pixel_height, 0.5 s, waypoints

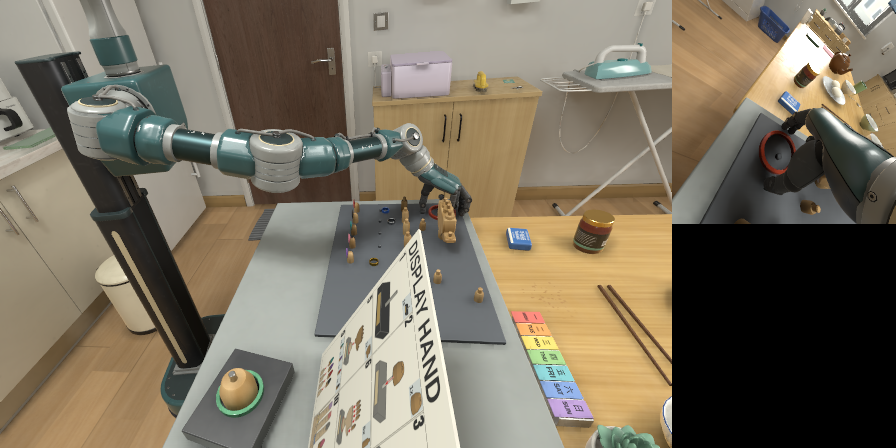R 239 491 770, 1 100 -1, 99 -1 -17, 82, tips 15 -1 124, 23 95 125, 6 95 125, -10 40 66, -21 39 59. Base. Camera 513, -5 55 83, 100 9 0

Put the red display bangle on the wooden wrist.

R441209022500500500484t500510500i500491500m500493500r500500500l499500500 B500499500
